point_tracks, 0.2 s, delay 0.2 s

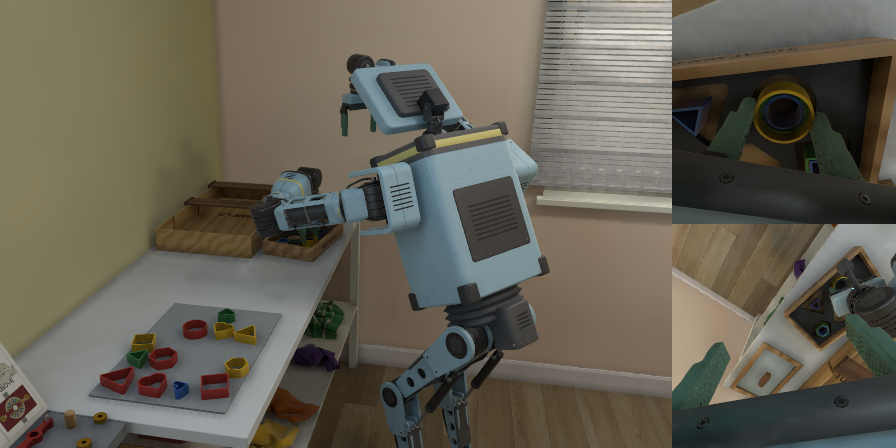R 77 -309 2085, -1 94 35, -80 20 -57, 110. L -90 43 2168, 0 94 34, -67 25 -70, 53. Base. Camera 841, 1 -94 -35
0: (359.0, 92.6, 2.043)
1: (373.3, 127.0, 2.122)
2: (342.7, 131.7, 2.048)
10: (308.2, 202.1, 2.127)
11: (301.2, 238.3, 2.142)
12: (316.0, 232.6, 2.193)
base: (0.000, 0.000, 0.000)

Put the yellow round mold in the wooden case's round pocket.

10: (308.2, 204.9, 2.130)
11: (301.8, 240.8, 2.147)
12: (315.4, 235.5, 2.194)
